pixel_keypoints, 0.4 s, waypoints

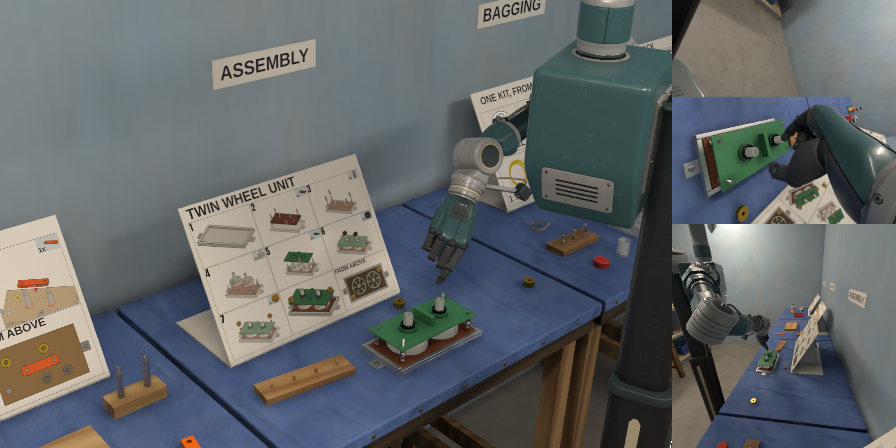R 197 86 1702, -32 82 48, -17 45 -88, 22, tips 15 21 125, 15 72 125, 6 44 74, -10 40 66, -22 39 59. Base. Camera 980, 1 -89 -45

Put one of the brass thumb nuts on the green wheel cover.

R629488500605554506603581494t500480501i502518501m499509531r500500500l500500501 B500500500
